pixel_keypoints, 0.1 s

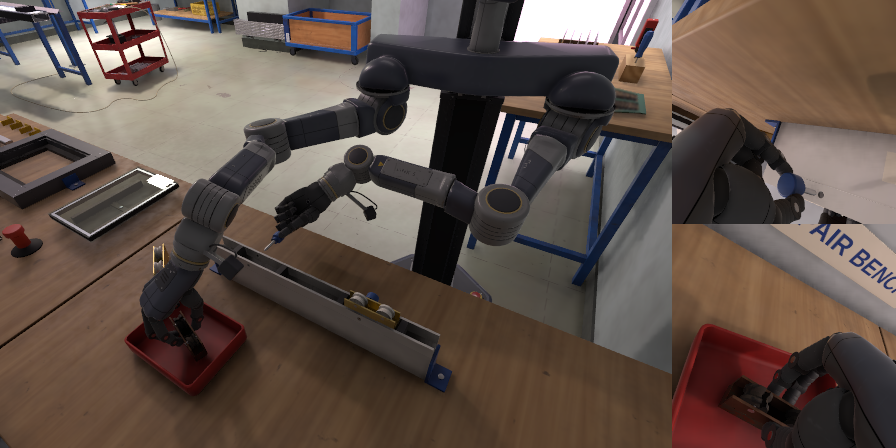R -265 185 616, 2 76 65, -76 43 -48, 20, tips 15 28 125, 25 62 126, 7 63 126, -10 42 56, -22 41 51. L -116 24 739, -55 53 -65, 59 -31 -75, 7, tips 15 -32 124, 16 -63 125, 7 -45 63, -10 -43 56, -22 -42 51. Base. Camera 575, -2 -76 -65

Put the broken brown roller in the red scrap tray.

R325591501360647503335669498t500497500i500504500m500504500r500500501l501499501 L477473500446514504442517497t502484495i503517494m500500501r500500500l500500500 B500500500
